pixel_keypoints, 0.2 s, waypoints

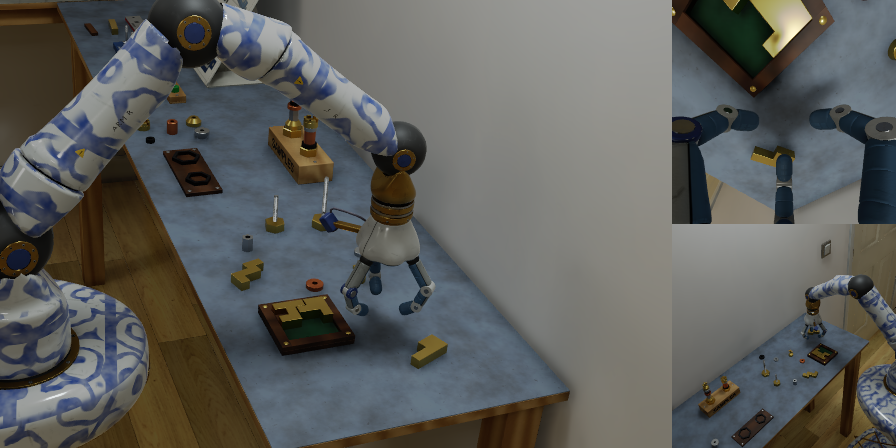R 65 117 1486, -7 87 49, 77 -27 58, 55, tips 0 -35 136, 31 18 138, -30 18 137. Base. Camera 881, 8 -87 -49

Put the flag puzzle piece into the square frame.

R581528490548640495594628484t500499500i499499499m500500500 B500500500
